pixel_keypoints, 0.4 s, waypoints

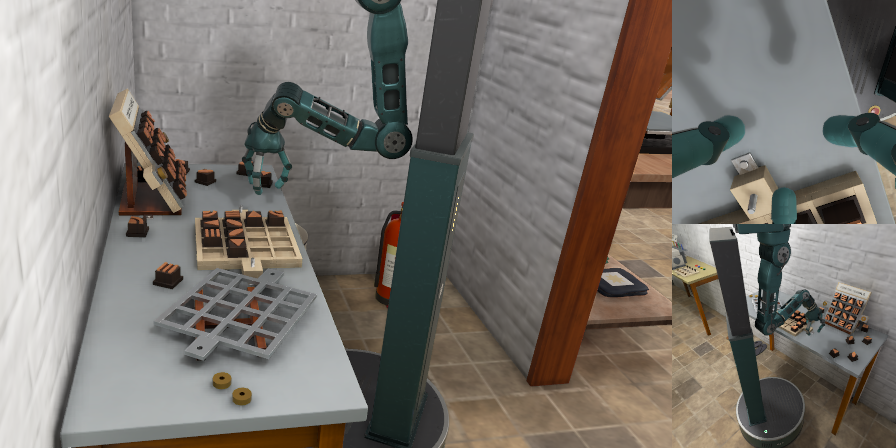R -185 -103 1571, -9 90 42, 76 34 -56, 61, tips 0 -39 153, 33 19 152, -34 19 152. Base. Camera 637, 9 -91 -41

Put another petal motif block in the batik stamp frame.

R420348579408401581426418576t500500500i500500500m500500500 B500500500
